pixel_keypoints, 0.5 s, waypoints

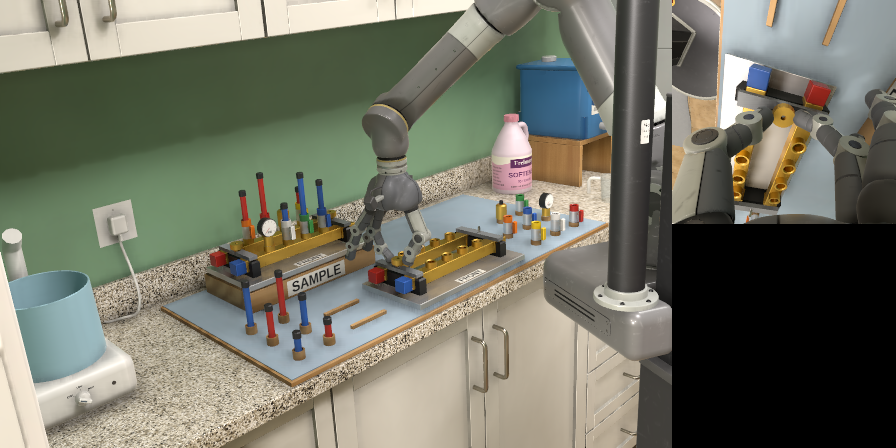R 127 62 1457, 9 94 32, -80 -12 58, 22, tips 0 -24 175, 30 98 175, 0 21 177, -30 95 176. Camera 1502, -9 -95 -31

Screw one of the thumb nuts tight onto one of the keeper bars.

R557461494561547498560539499t500512496i500497502m500482493r500500500
